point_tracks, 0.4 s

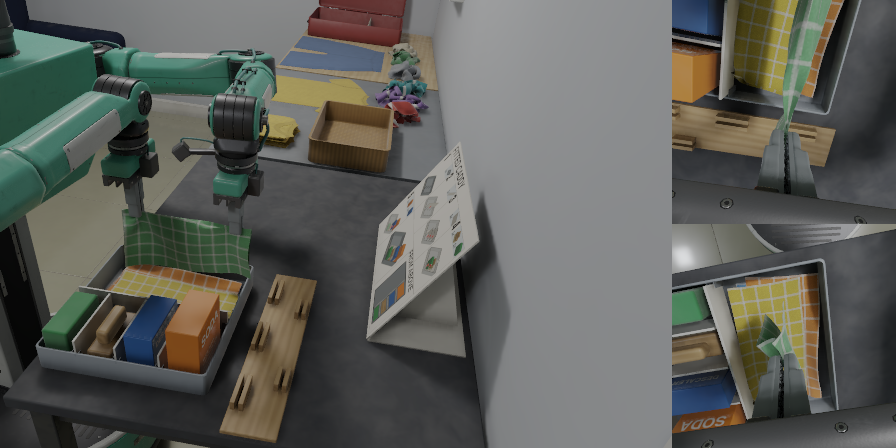R -367 -28 959, -9 84 54, 13 -52 84, 2. L -181 4 946, -10 84 54, 13 -53 84, 2. Base. Camera 1523, 11 -84 -53
0: (127.6, 147.9, 0.895)
1: (132.7, 210.7, 0.950)
2: (138.0, 204.8, 0.969)
10: (235.5, 165.9, 0.881)
11: (237.1, 221.9, 0.955)
12: (233.6, 228.3, 0.937)
base: (0.000, 0.000, 0.000)

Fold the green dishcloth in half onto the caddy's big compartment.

0: (95.8, 161.3, 0.857)
1: (103.0, 225.7, 0.913)
2: (108.6, 219.8, 0.930)
10: (207.4, 180.2, 0.843)
11: (211.1, 237.9, 0.916)
12: (207.3, 244.2, 0.899)
